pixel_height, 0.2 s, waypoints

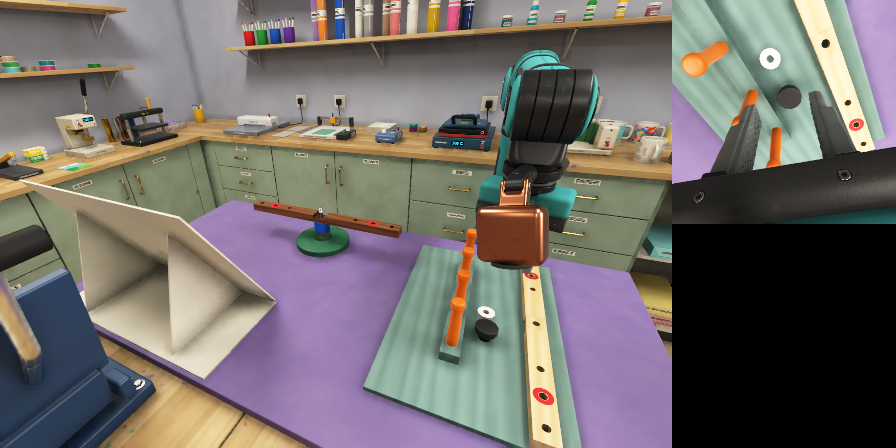R 255 294 417, 0 100 1, 77 1 -63, 44. Camera 440, -2 47 88, 100 5 0

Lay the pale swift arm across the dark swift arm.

R542291110499481499500
